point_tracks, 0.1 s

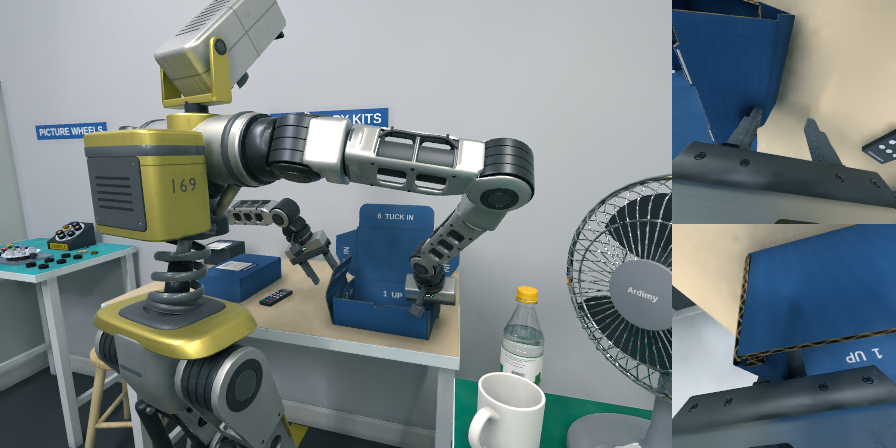R 240 219 913, 23 71 67, -94 -3 35, 9. L -27 141 1005, 50 81 30, -84 36 40, 60. Base. Camera 415, -1 -98 -19
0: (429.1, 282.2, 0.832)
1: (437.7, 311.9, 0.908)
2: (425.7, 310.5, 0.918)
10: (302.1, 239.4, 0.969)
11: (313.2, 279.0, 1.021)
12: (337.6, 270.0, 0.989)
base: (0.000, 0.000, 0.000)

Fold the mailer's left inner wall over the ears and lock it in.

0: (429.4, 284.4, 0.834)
1: (438.4, 313.5, 0.909)
2: (427.5, 312.4, 0.919)
10: (313.0, 240.3, 0.958)
11: (323.9, 280.3, 1.010)
12: (348.8, 271.1, 0.978)
